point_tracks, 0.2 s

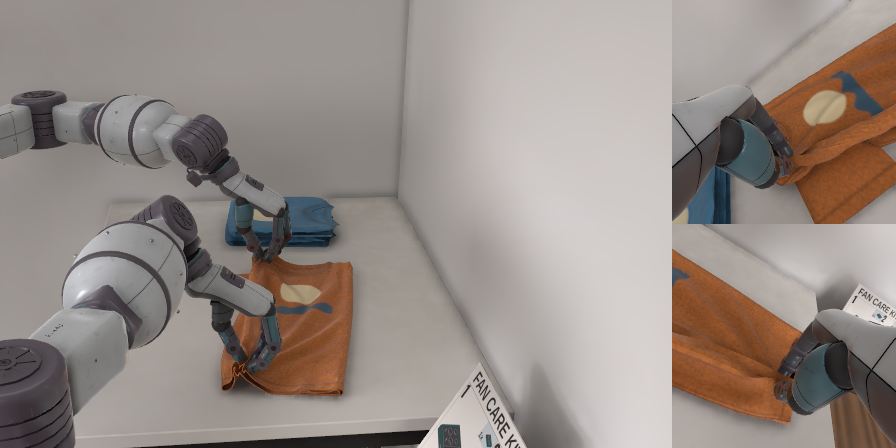R -143 210 1376, -1 92 39, 100 4 -7, 1, tips 22 50 151, 27 72 154, 6 71 154. L -145 57 1721, -1 92 39, -100 -1 -1, 0, tips 19 -52 151, 28 -69 154, 6 -68 153. Base. Camera 775, 3 -92 -39
0: (242.4, 287.8, 1.330)
1: (238.4, 355.2, 1.377)
2: (251.6, 355.8, 1.375)
3: (0.022, 0.050, 0.151)
4: (0.027, 0.072, 0.154)
5: (0.006, 0.071, 0.154)
10: (260.2, 195.5, 1.674)
11: (256.7, 251.9, 1.721)
12: (266.8, 251.9, 1.721)
13: (0.019, -0.052, 0.151)
14: (0.028, -0.069, 0.154)
15: (0.006, -0.068, 0.153)
base: (0.000, 0.000, 0.000)

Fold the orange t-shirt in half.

0: (245.7, 282.2, 1.323)
1: (241.9, 350.2, 1.370)
2: (254.5, 350.8, 1.369)
3: (0.025, 0.074, 0.141)
4: (0.029, 0.051, 0.146)
5: (0.007, 0.063, 0.151)
10: (263.4, 189.5, 1.669)
11: (259.8, 246.3, 1.716)
12: (269.9, 246.3, 1.716)
13: (0.025, -0.077, 0.140)
14: (0.029, -0.048, 0.145)
15: (0.007, -0.059, 0.149)
